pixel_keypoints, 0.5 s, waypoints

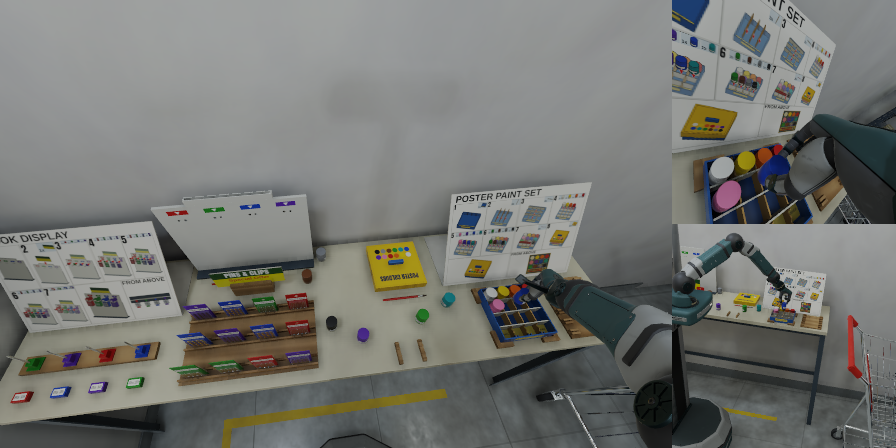R 522 188 768, -9 56 83, 71 -55 44, 16, tips 15 25 124, 16 66 126, 7 45 63. Base. Head 83 52. Camera 825, 0 -62 -78

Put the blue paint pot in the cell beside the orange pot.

R728576504693605509696598500t501514497i502487497m500500500 B500500500
